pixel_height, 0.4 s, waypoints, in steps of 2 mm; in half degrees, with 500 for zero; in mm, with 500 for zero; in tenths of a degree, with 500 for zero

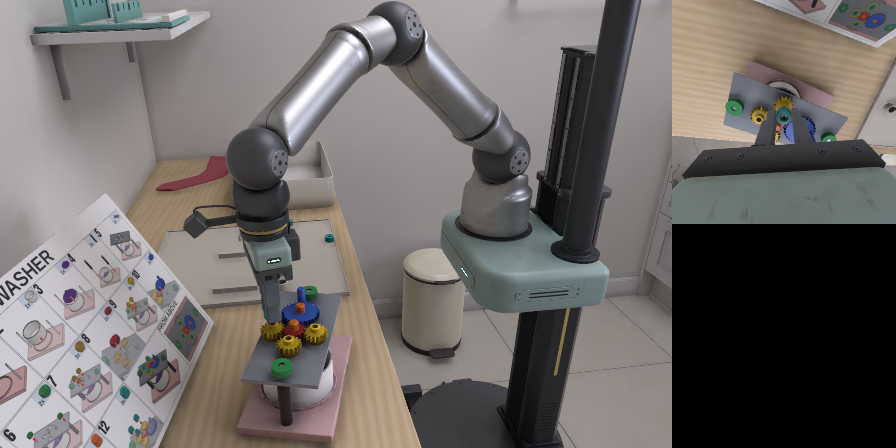R -104 420 619, 0 100 0, -32 0 95, 21. Base. Camera 1372, -1 42 91, 100 3 0

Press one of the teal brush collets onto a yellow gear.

R270309474500500500479 B500500500
